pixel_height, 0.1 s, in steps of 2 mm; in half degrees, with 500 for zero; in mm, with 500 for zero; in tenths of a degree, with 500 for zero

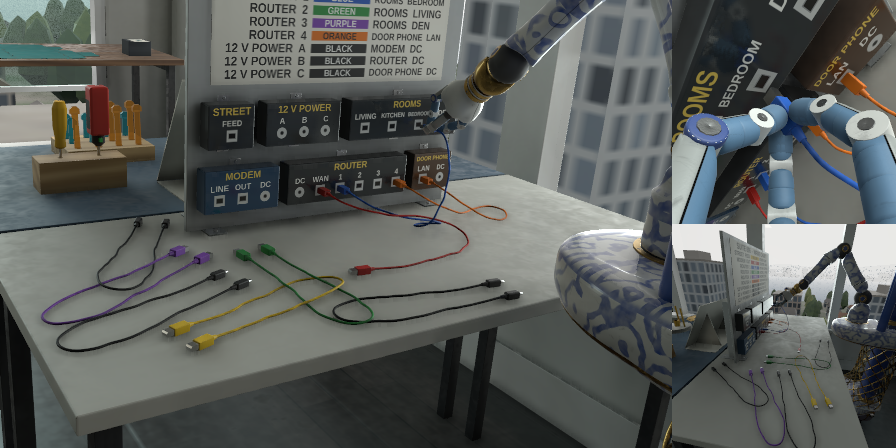R 229 306 1614, -42 62 66, 37 78 -50, 6, tips 0 -6 145, 12 6 146, -13 4 146. Base. Camera 1315, 2 32 95, 100 -7 0

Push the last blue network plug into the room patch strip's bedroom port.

R429123504502498500501t500504498i472492481m529495481 B500500500
